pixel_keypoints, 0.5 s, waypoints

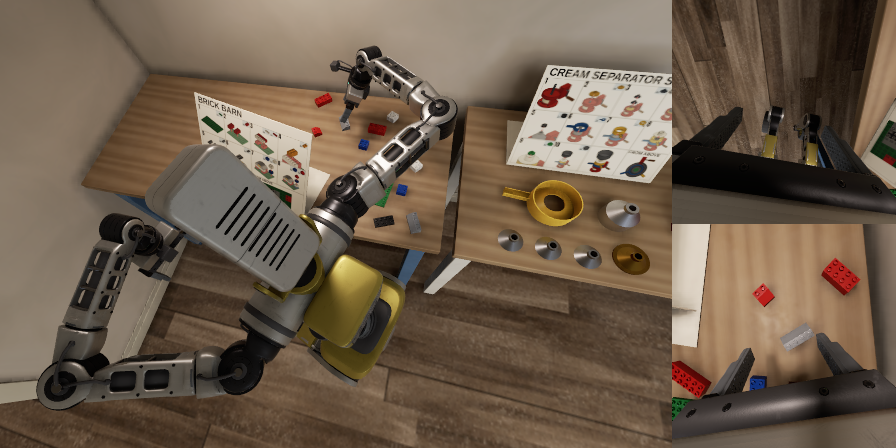R 33 -406 1049, -30 33 89, 13 -91 38, 87. L -423 93 812, 10 39 92, 51 -81 29, 110. Base. Camera 907, -10 -39 -92

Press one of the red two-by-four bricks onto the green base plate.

R494270548479312563500288543 L315528500 B500500500
